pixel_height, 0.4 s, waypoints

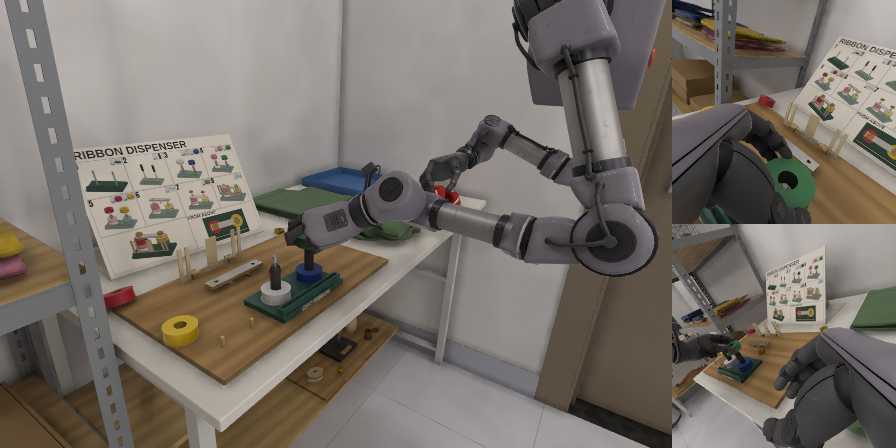R 279 262 993, -22 50 -84, -97 0 25, 29, tips 15 25 125, 22 69 126, 5 69 125, -13 70 122, -33 70 109. L -46 310 753, -32 67 67, 91 1 42, 52, tips 15 -12 124, 23 -78 125, 5 -79 125, -12 -43 55, -28 -40 51. Base. Camera 437, 1 35 94, 100 -3 0

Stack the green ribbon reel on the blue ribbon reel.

R439185174t500500500i500500500m500499500r500500500l500500500 L308249092500500500485t501486498i500506499m500507499r500501501l500500500 B500500500
